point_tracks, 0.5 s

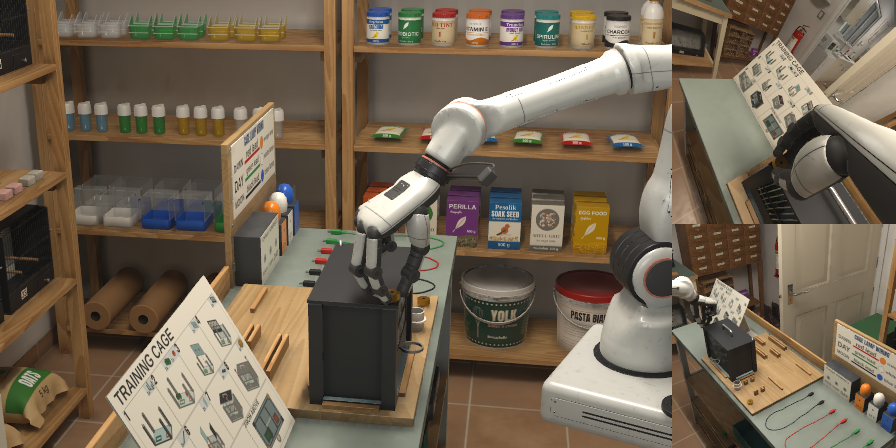R 95 108 1676, 1 95 32, -93 13 -35, 15, tips 21 49 175, 34 85 177, 9 85 177, -15 61 80, -31 59 72. Base. Camera 889, -1 -95 -32
0: (392.6, 219.4, 1.638)
1: (401.8, 286.3, 1.682)
2: (382.7, 289.6, 1.670)
3: (0.021, 0.049, 0.175)
4: (0.034, 0.085, 0.177)
5: (0.009, 0.085, 0.177)
6: (-0.015, 0.061, 0.080)
7: (-0.031, 0.059, 0.072)
base: (0.000, 0.000, 0.000)

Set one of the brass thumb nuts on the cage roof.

0: (393.7, 219.7, 1.635)
1: (399.0, 288.3, 1.674)
2: (386.8, 288.1, 1.675)
3: (0.025, 0.083, 0.161)
4: (0.031, 0.068, 0.171)
5: (0.008, 0.067, 0.168)
6: (-0.015, 0.061, 0.079)
7: (-0.030, 0.059, 0.072)
